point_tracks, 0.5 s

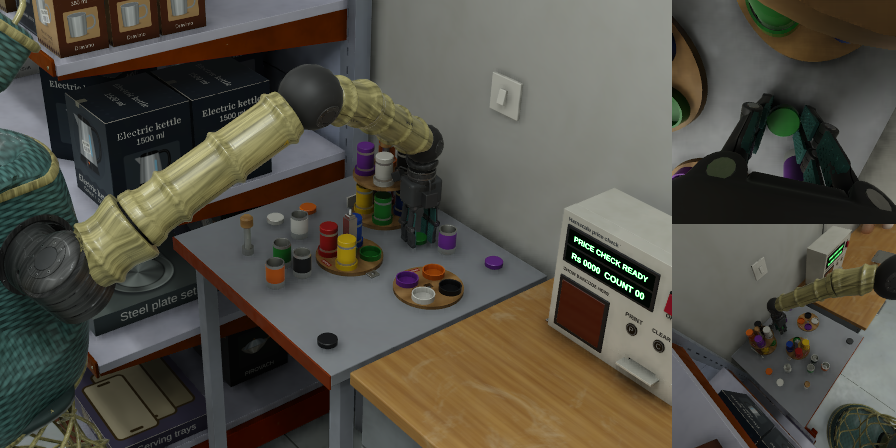R 189 23 2310, -1 86 51, 90 -22 38, 38. Base. Camera 1223, 1 -86 -51
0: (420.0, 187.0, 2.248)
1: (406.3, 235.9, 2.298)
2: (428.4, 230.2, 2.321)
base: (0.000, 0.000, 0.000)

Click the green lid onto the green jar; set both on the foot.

0: (419.6, 181.5, 2.241)
1: (407.9, 230.1, 2.293)
2: (426.1, 225.4, 2.311)
